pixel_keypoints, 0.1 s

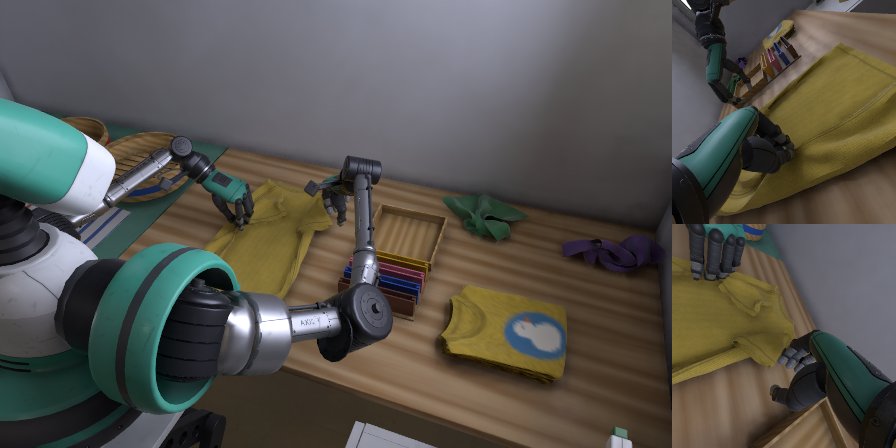R 0 -22 1227, 2 74 67, -40 -61 68, 34, tips 15 22 124, 21 71 126, 4 71 125, -12 72 122, -27 74 109. L -234 1 1259, 17 78 61, -93 -9 37, 0, tips 14 -41 124, 21 -52 126, 4 -49 125, -13 -47 121, -27 -49 109. Base. Camera 1680, -3 -76 -65

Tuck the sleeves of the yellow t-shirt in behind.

R498424500504496498493474502t500500500m500499499r500501500l500500500 L389437499399497500409498498t505464481i497524489m501508495r500500500l500500500 B500500500
